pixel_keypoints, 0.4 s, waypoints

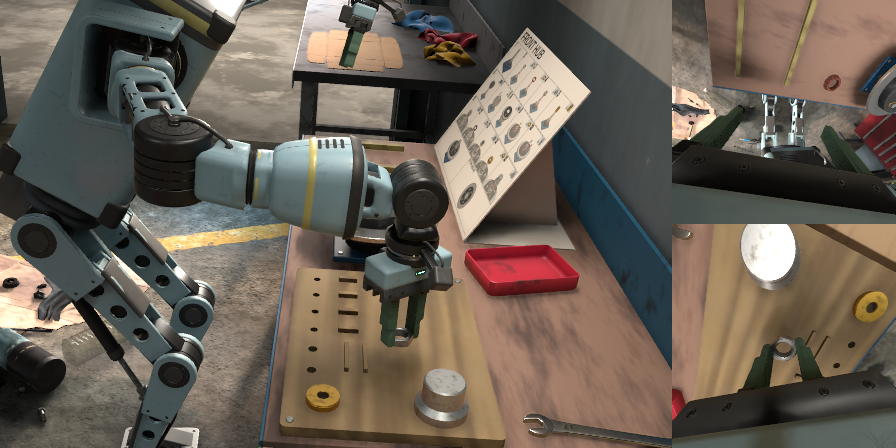R 88 148 1065, -7 89 44, -83 20 -53, 31. L 25 -360 1721, -30 94 16, 8 19 -98, 110. Base. Camera 654, 7 -89 -45

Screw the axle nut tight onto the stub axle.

R566469561560576552554585564 L527177500 B500500500
